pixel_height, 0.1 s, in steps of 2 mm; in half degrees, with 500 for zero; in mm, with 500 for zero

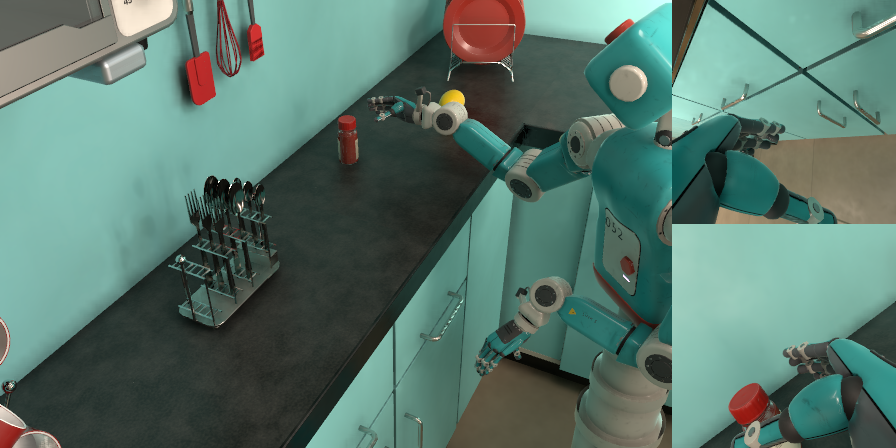R 45 655 1343, -98 11 -14, -15 -6 99, 63, tips 10 -8 81, 14 69 82, 3 70 83, -8 70 80, -19 69 68. L 239 929 872, 0 100 0, 97 0 26, 63, tips 10 8 81, 14 -69 82, 3 -70 83, -8 -70 80, -19 -69 68. Camera 1635, -3 58 82, 100 6 0

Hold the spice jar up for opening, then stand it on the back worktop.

R369108490493506504500 L497360353500500500500
